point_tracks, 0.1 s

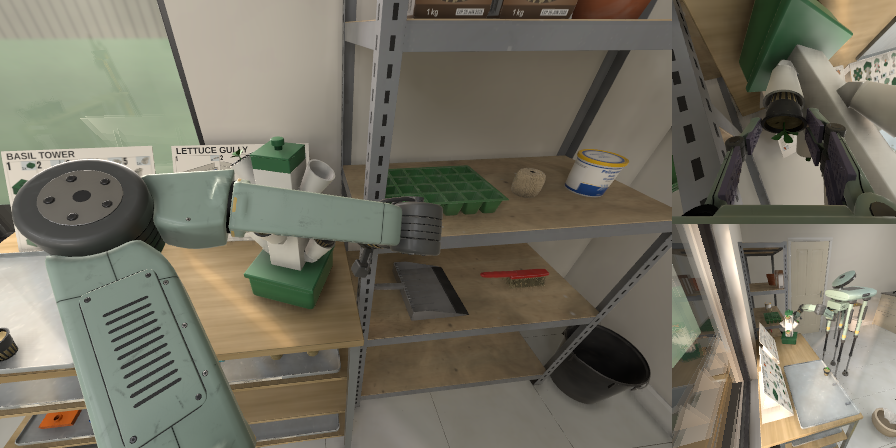R -6 11 599, -48 2 88, -86 -19 -47, 55. Base. Head -18 36. Camera 1363, 0 -81 -59
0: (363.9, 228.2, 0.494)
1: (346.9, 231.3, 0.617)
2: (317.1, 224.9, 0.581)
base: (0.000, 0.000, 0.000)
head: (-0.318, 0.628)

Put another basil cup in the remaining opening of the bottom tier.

0: (357.7, 235.5, 0.507)
1: (342.1, 237.0, 0.630)
2: (313.2, 231.2, 0.595)
